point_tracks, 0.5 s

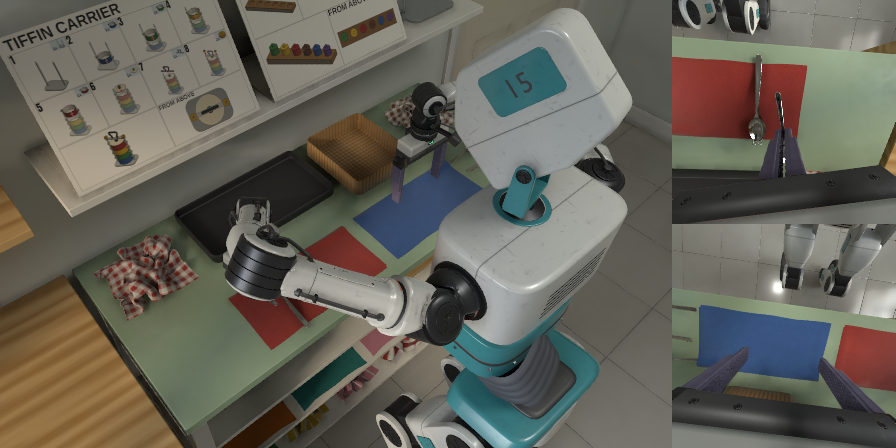R 203 -100 1485, 0 67 74, -76 47 -44, 128. L -192 136 1334, -12 61 78, -60 58 -55, 5. Base. Camera 1942, 0 -67 -74
0: (420.7, 147.1, 1.397)
1: (435.5, 170.8, 1.518)
2: (394.3, 196.9, 1.453)
10: (251.3, 253.0, 1.240)
11: (246.9, 286.5, 1.327)
12: (254.4, 279.5, 1.341)
base: (0.000, 0.000, 0.000)

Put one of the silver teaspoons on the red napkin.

0: (420.6, 147.2, 1.397)
1: (435.4, 170.9, 1.518)
2: (394.2, 196.9, 1.453)
10: (276.2, 251.4, 1.269)
11: (271.1, 282.6, 1.359)
12: (279.5, 277.1, 1.370)
